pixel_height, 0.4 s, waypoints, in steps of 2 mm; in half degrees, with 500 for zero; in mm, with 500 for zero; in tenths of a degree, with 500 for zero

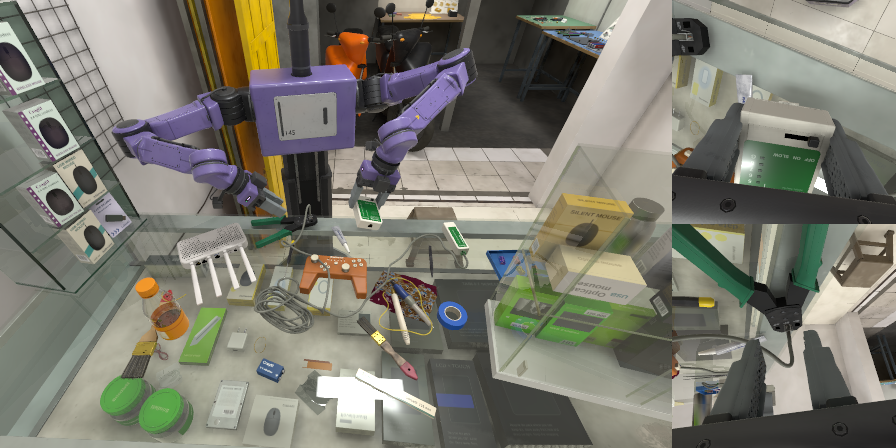R -162 527 657, 63 74 21, -31 0 95, 34. L 74 524 661, -32 95 -1, 94 31 11, 63. Base. Camera 1608, 0 67 74, 100 1 0

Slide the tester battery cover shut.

R278206541 L365219514502507465490 B500500500
